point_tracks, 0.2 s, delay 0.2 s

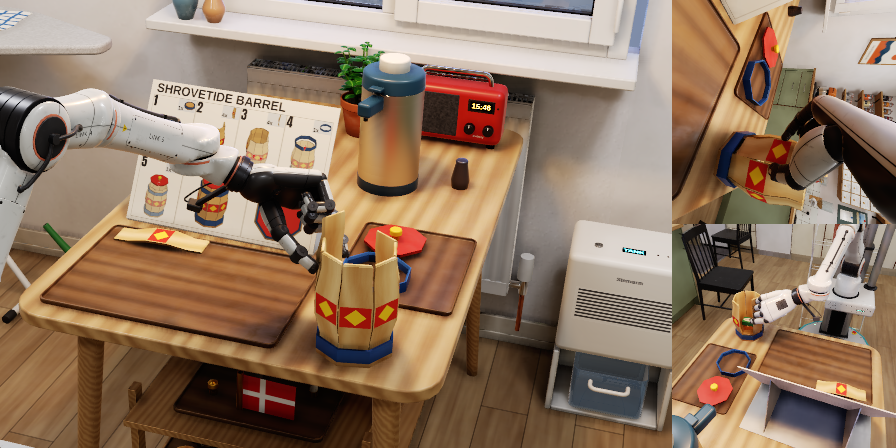R -18 55 1770, 53 82 -20, 72 -31 62, 32, tips 22 31 176, 21 103 178, 9 64 89, -14 60 80, -31 60 72. Base. Camera 1772, 4 -88 -47
0: (289.0, 197.9, 1.794)
1: (313.8, 259.4, 1.754)
2: (335.4, 249.7, 1.786)
3: (0.022, 0.031, 0.176)
4: (0.021, 0.103, 0.178)
5: (0.009, 0.064, 0.089)
6: (-0.014, 0.060, 0.080)
7: (-0.031, 0.060, 0.072)
base: (0.000, 0.000, 0.000)

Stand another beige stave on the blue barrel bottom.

0: (290.0, 201.5, 1.795)
1: (318.2, 261.5, 1.760)
2: (333.3, 254.7, 1.782)
3: (0.022, 0.044, 0.174)
4: (0.022, 0.091, 0.176)
6: (-0.015, 0.060, 0.080)
